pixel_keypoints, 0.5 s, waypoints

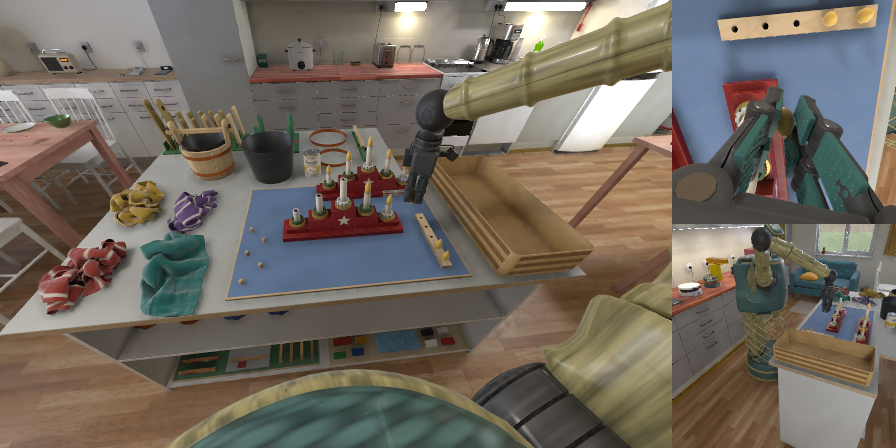R 225 -84 695, 1 73 69, -26 67 -70, 14. Base. Head -20 43. Camera 593, 0 -73 -68

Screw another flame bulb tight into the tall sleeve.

R558367462547427461554433472 B500500500
